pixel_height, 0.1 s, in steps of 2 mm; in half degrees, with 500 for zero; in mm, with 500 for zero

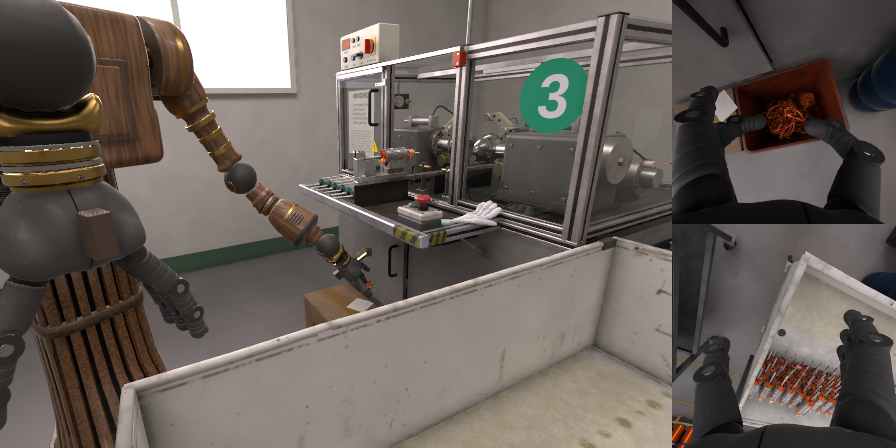R -200 191 258, 0 100 0, 58 0 81, 126, tips 0 -75 145, 23 74 147, 0 74 147, -23 74 147. L 94 587 1137, 56 77 31, 19 24 -95, 40, tips 0 31 129, 23 -79 145, 0 -27 131, -23 -78 145. Camera 1198, -1 30 95, 100 3 0

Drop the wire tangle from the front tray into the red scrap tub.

R103354503 L370286300499499498485t500494498i500500500m500510497r500500500
